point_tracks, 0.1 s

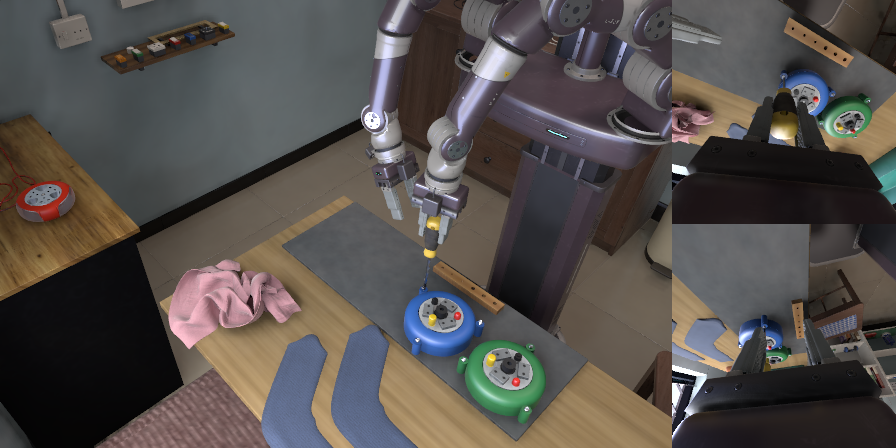R 163 -36 1256, 31 88 35, 74 -45 49, 52. L 199 16 1117, -1 75 67, 84 37 -40, 32. Base. Camera 976, 0 -75 -67
0: (391.7, 158.7, 1.214)
1: (395.0, 214.2, 1.238)
2: (416.5, 200.3, 1.274)
10: (440.7, 184.3, 1.037)
11: (444.4, 235.8, 1.107)
12: (421.2, 226.2, 1.128)
base: (0.000, 0.000, 0.000)

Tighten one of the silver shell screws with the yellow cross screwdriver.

0: (391.7, 158.8, 1.214)
1: (395.0, 214.3, 1.238)
2: (416.5, 200.4, 1.274)
10: (440.8, 184.3, 1.037)
11: (441.2, 231.5, 1.116)
12: (424.1, 230.5, 1.118)
